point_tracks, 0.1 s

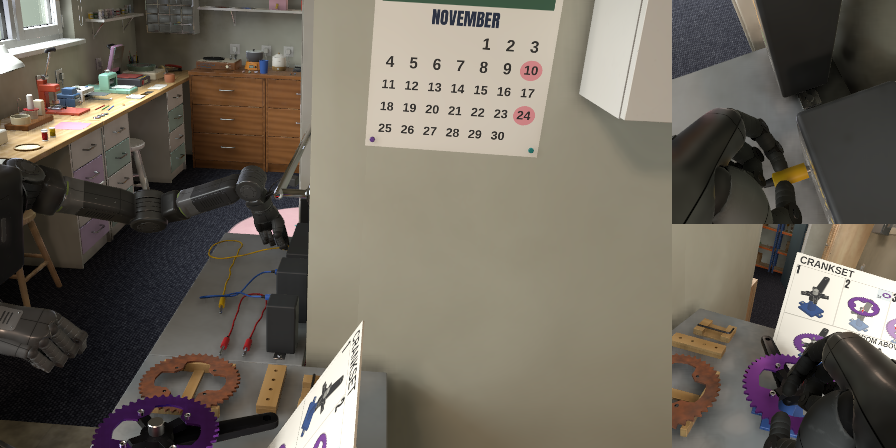R -403 200 981, 34 69 65, 94 -19 -29, 7, tips 17 31 106, 18 62 108, 6 44 74, -10 40 66, -22 39 60. L -134 75 1749, 33 94 2, -1 2 -100, 0, tips 18 -37 105, 20 -60 108, 7 -44 64, -10 -41 58, -21 -40 52. Base. Camera 1578, 4 -93 -36
0: (15.2, 308.0, 0.904)
1: (60.0, 357.0, 0.985)
2: (74.6, 354.7, 0.978)
3: (0.017, 0.031, 0.106)
4: (0.018, 0.062, 0.108)
5: (0.006, 0.044, 0.074)
6: (-0.010, 0.040, 0.066)
7: (-0.022, 0.039, 0.060)
10: (270.3, 208.6, 1.748)
11: (284.8, 251.0, 1.739)
12: (285.5, 250.5, 1.759)
13: (0.018, -0.037, 0.105)
14: (0.020, -0.060, 0.108)
15: (0.007, -0.044, 0.064)
16: (-0.010, -0.041, 0.058)
17: (-0.021, -0.040, 0.052)
base: (0.000, 0.000, 0.000)

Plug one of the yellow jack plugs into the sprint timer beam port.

0: (14.7, 308.0, 0.904)
1: (59.6, 357.0, 0.985)
2: (74.2, 354.7, 0.977)
6: (-0.010, 0.040, 0.065)
7: (-0.021, 0.039, 0.060)
10: (271.1, 208.5, 1.747)
11: (285.7, 250.9, 1.739)
12: (286.3, 250.4, 1.759)
13: (0.020, -0.052, 0.096)
14: (0.021, -0.044, 0.098)
15: (0.007, -0.045, 0.063)
16: (-0.010, -0.041, 0.057)
